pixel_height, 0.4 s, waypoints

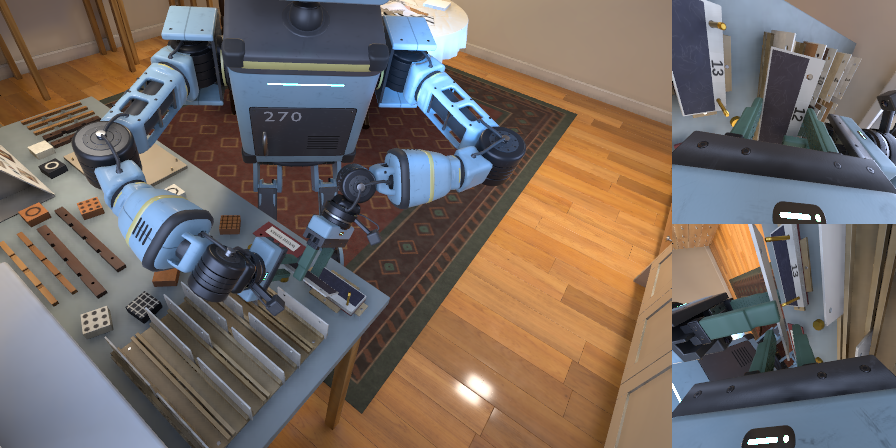R -47 649 505, 48 64 60, -41 77 -50, 24. L -3 655 496, -40 77 -50, -49 -64 -59, 57. Base. Camera 767, 6 71 70, 100 -8 0

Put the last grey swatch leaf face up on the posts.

R252272124475505509500 L324269095534499473494 B500500500
